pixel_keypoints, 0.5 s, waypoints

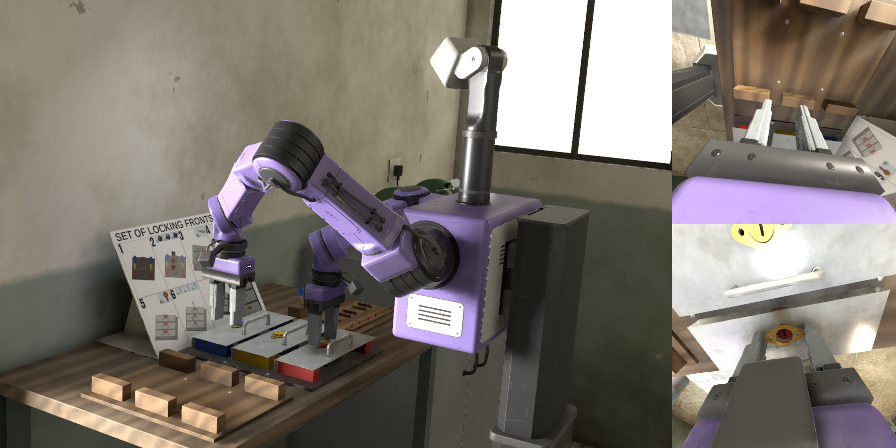R -30 250 1921, -6 98 19, 51 -13 85, 56. L -214 179 1692, -6 98 19, -85 -15 51, 36. Base. Camera 667, 6 -98 -19

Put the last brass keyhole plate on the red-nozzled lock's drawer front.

R489591501477674503493664499 L393546500 B500500500
